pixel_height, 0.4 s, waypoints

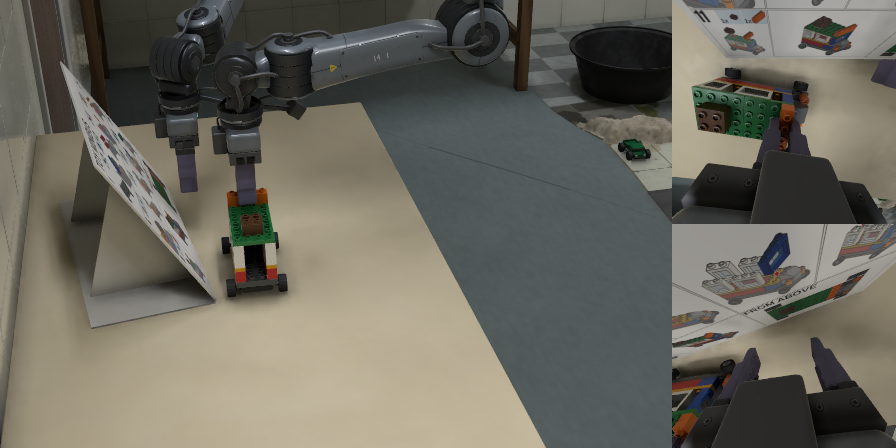R -276 838 1640, 0 100 0, -15 0 99, 70. L -163 804 1504, 0 100 -1, -15 0 99, 14. Base. Camera 925, -1 50 87, 100 3 0

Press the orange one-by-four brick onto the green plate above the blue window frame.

R187173087 L247193119501500499515 B500500500
